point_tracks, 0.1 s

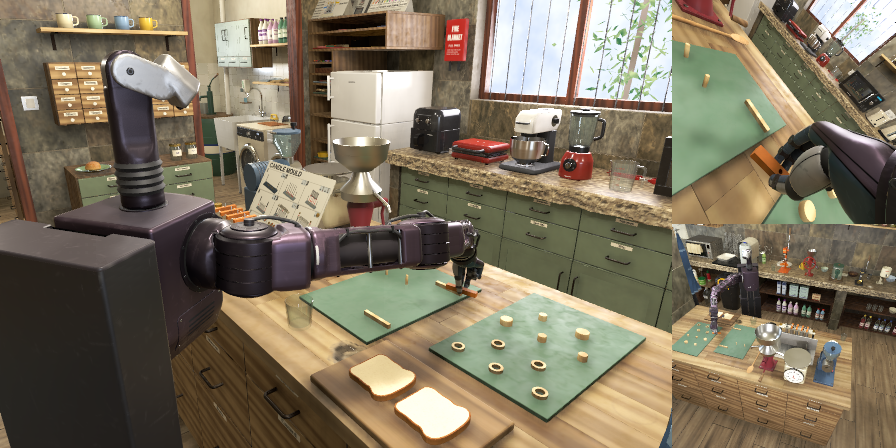R 319 161 1194, 1 95 33, 56 -28 78, 10, tips 13 28 104, 20 50 105, 5 50 106, -8 34 48, -18 35 43. Base. Camera 1537, -1 -94 -33
0: (464.3, 242.4, 1.155)
1: (458.4, 288.6, 1.182)
2: (462.5, 284.1, 1.206)
3: (0.013, 0.028, 0.104)
4: (0.020, 0.050, 0.105)
5: (0.005, 0.050, 0.106)
6: (-0.008, 0.034, 0.048)
7: (-0.018, 0.035, 0.043)
base: (0.000, 0.000, 0.000)

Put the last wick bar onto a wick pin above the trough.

0: (464.6, 241.2, 1.154)
1: (459.2, 286.6, 1.185)
2: (461.9, 283.6, 1.201)
3: (0.014, 0.038, 0.102)
4: (0.019, 0.046, 0.104)
5: (0.005, 0.043, 0.103)
6: (-0.008, 0.035, 0.047)
7: (-0.018, 0.034, 0.044)
